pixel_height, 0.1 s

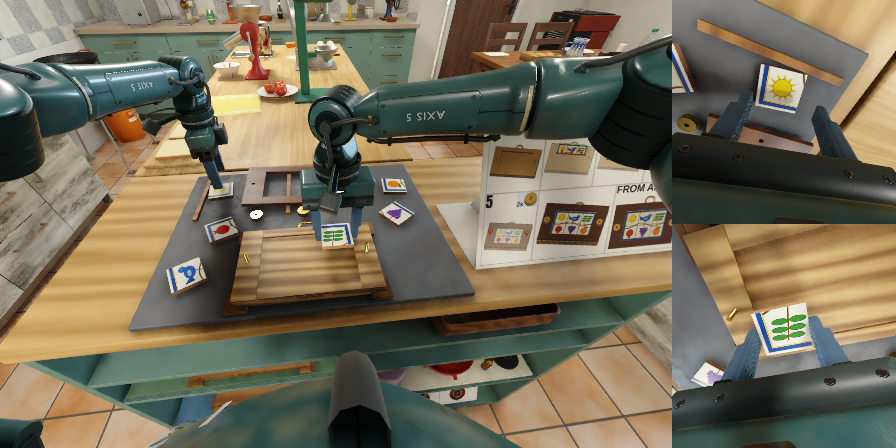R 1 341 340, -1 100 0, -99 -1 -12, 55. L -277 343 532, 1 100 0, -25 0 97, 69. Base. Camera 404, 0 69 73, 100 0 0

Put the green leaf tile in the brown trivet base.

R336231062500500500490 L217173061500500500500 B500500500
